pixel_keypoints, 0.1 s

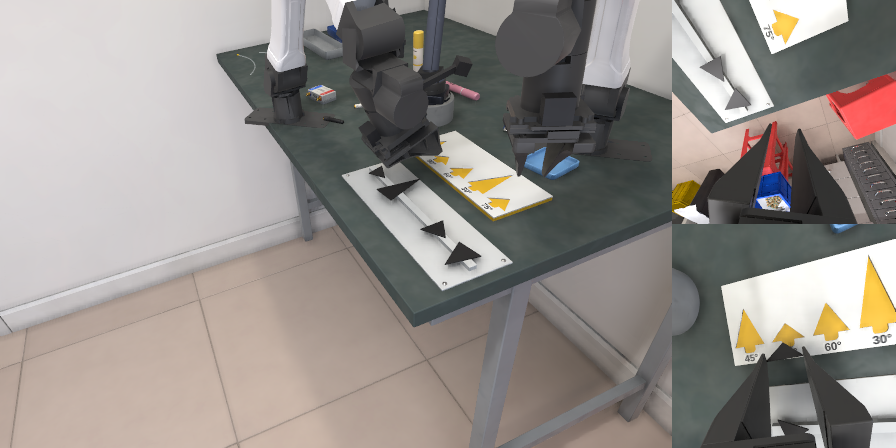R 163 -139 813, 43 52 73, 41 61 -68, 39. L 242 -71 584, 9 86 50, 98 2 -21, 27. Camera 446, -9 -79 -61

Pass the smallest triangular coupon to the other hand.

R573306507587372502605394506 L706265500716413499672413501
